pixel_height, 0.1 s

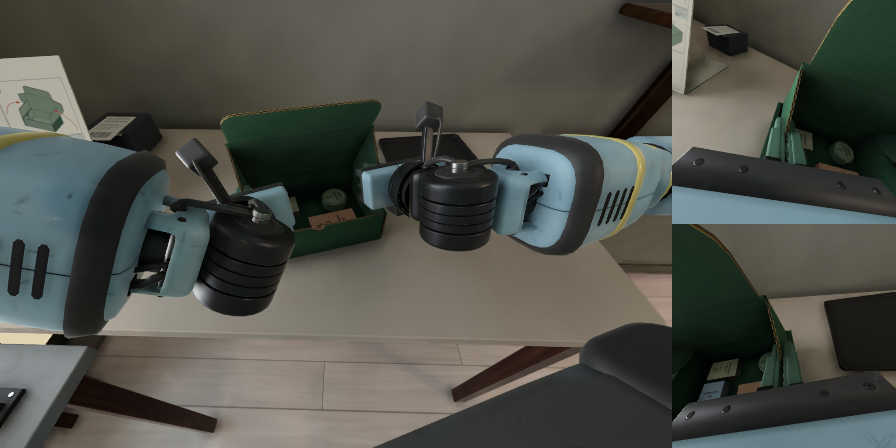R 63 269 371, -28 41 87, 95 0 31, 2. L -142 270 305, -31 41 86, 93 -4 36, 2. Base. Head -17 48. Camera 395, 0 74 67, 100 0 0

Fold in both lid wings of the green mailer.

R371169122498500501514 L244193123497499501498 B500500500 E500499
